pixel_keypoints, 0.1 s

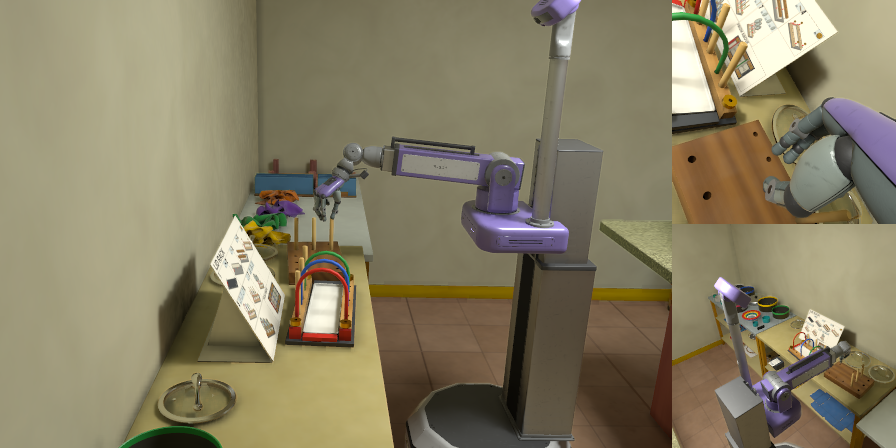R -28 -26 2174, -3 96 29, -81 15 -57, 23, tips 15 28 122, 23 66 123, 6 67 123, -8 31 78, -18 32 70. Base. Camera 1659, 2 -96 -29

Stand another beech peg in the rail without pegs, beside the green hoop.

R494430530499478532488481528t500500500i500501500m500500500r500500499l500500500 B500500500
